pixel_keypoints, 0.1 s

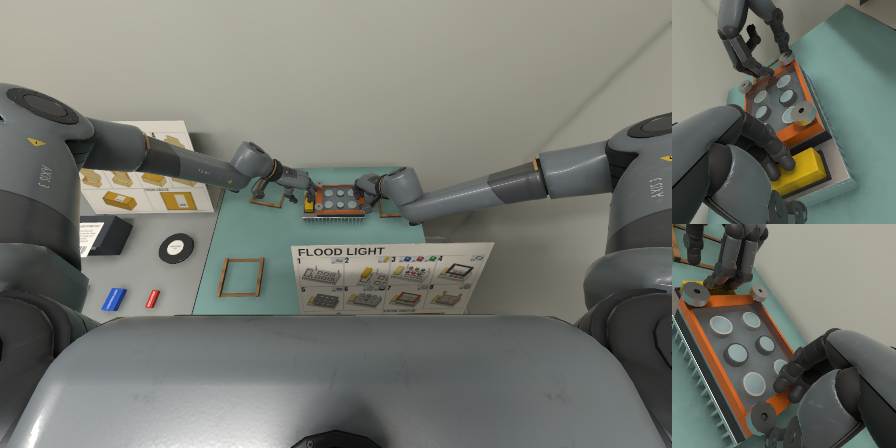R 91 -74 727, 1 46 89, -48 -78 41, 32, tips 13 23 123, 26 72 124, 6 72 125, -13 40 67. L -114 -85 754, 2 47 88, -98 19 -8, 30, tips 17 -23 124, 26 -70 125, 6 -70 124, -13 -40 66. Base. Head 0 62. Camera 692, 0 -47 -88

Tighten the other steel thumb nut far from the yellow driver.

R529436493530481493520460497t503495500i500500500m500500500r500500500 L459430515456466511474462514t500500500i500495501m500499500r500500500 B500500500 E500500
